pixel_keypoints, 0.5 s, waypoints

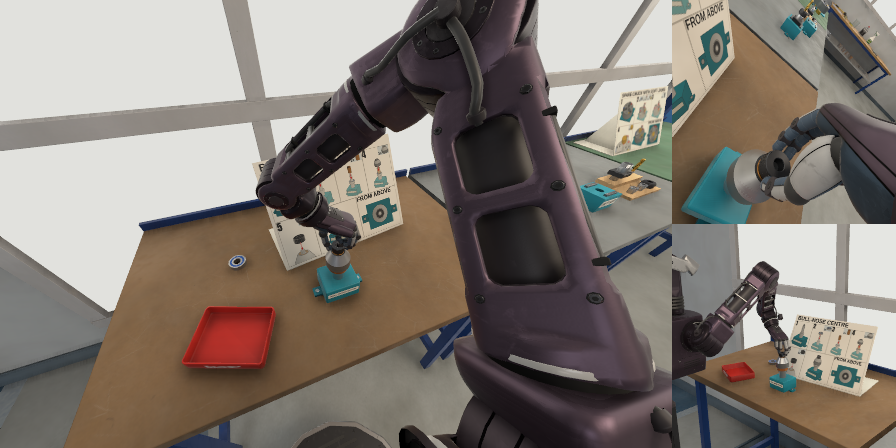R 5 45 492, 0 74 67, 97 -16 18, 26, tips 13 19 105, 20 58 105, 5 57 105, -9 34 55, -18 33 50. Base. Camera 527, 0 -74 -67

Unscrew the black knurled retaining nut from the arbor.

R502463501498536488503522512t501517496i499492498m500492497r500500496l501500496 B500500500
